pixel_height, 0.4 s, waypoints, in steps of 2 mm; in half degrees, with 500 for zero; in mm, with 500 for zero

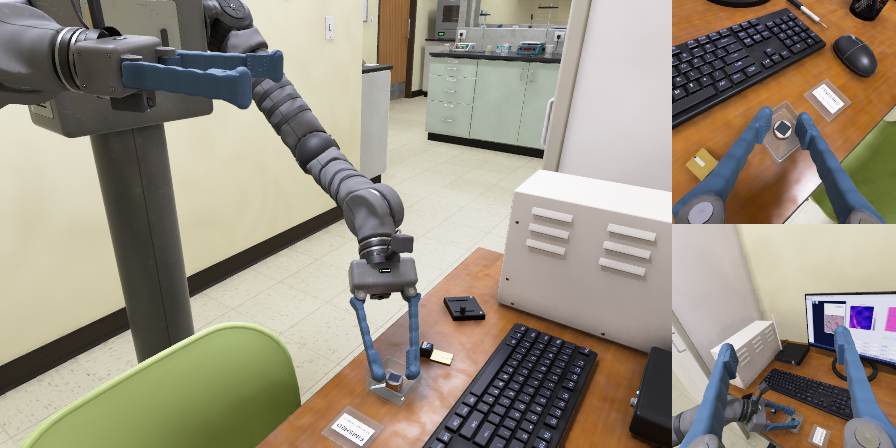R -78 55 491, 99 7 -10, -10 4 -99, 124. L 83 458 526, 9 66 -75, -99 0 -12, 31. Camera 1232, 0 40 91, 100 0 0

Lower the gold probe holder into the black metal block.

R257075588 L394364391500500500495
